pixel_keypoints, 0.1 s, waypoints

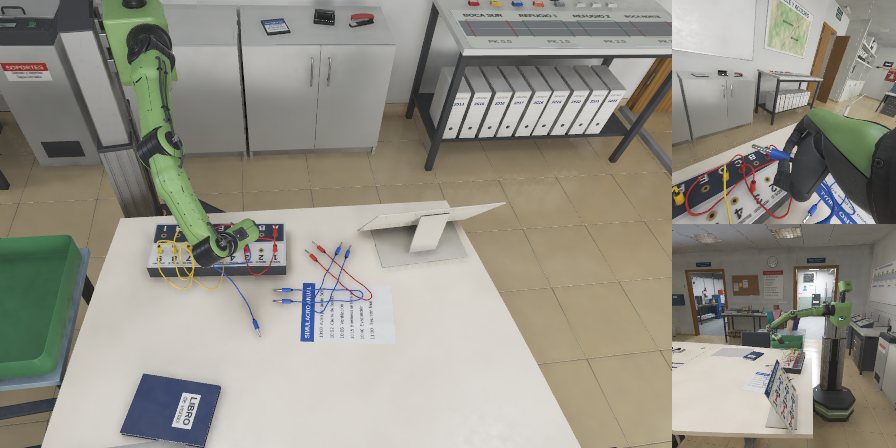R -274 33 1388, -19 20 96, 77 -57 27, 1, tips 18 35 106, 19 57 107, 7 45 63, -10 43 56. Base. Camera 1358, 8 -63 -77

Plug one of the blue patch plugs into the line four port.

R401497505404516506406510504t503519488i504482487m500500500r500499501 B500500501
